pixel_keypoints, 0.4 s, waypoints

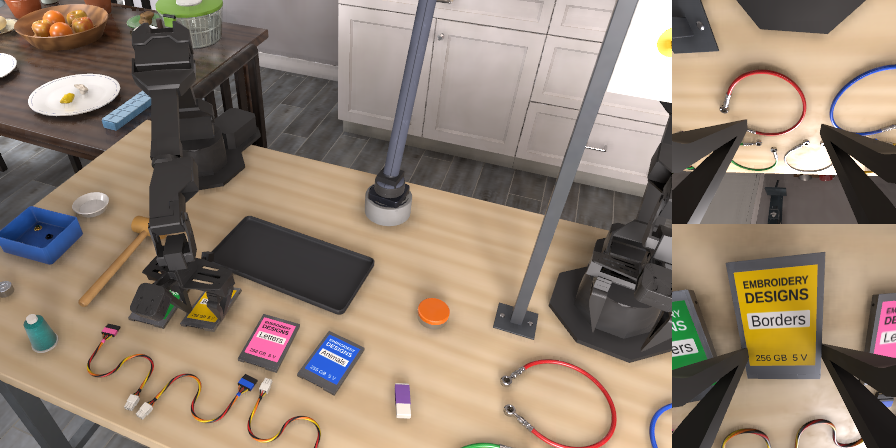R -230 154 943, 11 77 63, 93 15 -34, 65. L 412 160 787, -19 90 40, 87 34 -34, 66. Camera 1561, 0 -75 -66

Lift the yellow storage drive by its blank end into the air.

R323544517346623503378620490 L816556500813682500750645500
